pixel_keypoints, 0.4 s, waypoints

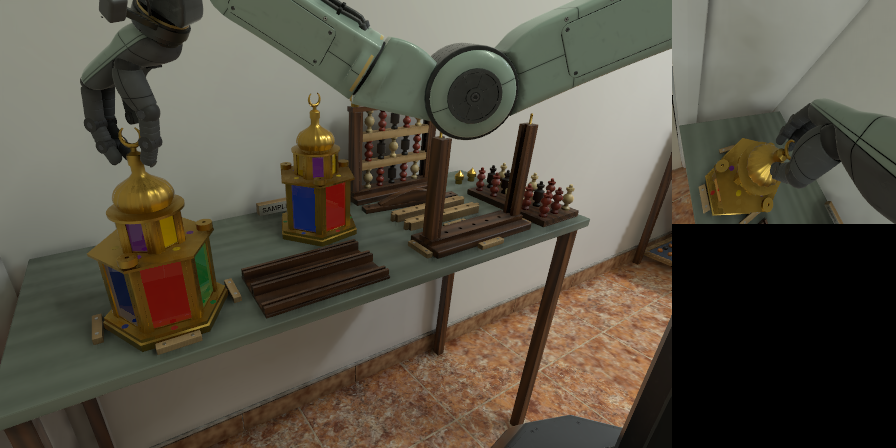R -278 -100 561, 1 90 44, -91 -17 37, 31, tips 20 32 149, 31 82 150, 8 82 150, -13 48 80. Base. Camera 423, -1 -90 -43

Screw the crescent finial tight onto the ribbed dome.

R277251500308393505289389495t500507500i500491500m500492500r500500500 B500500500
